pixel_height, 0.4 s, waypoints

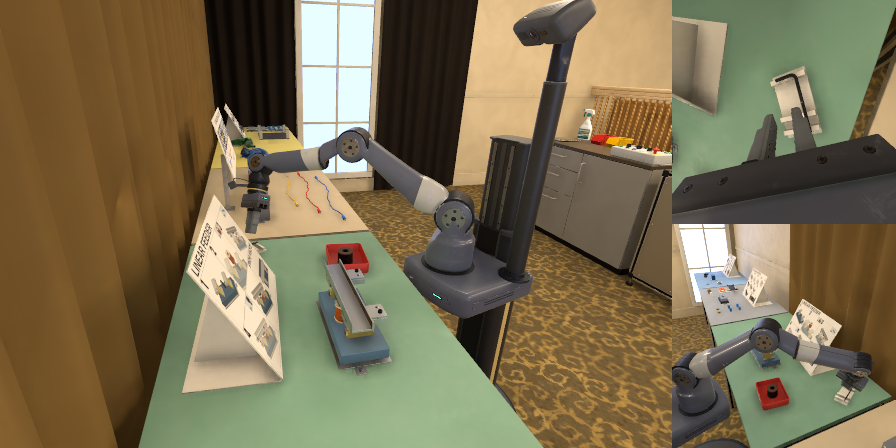R -276 508 1183, -12 88 -46, -66 27 70, 22. Base. Camera 586, 1 38 93, 100 -2 0

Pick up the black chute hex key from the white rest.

R240238045500501500494 B500500500
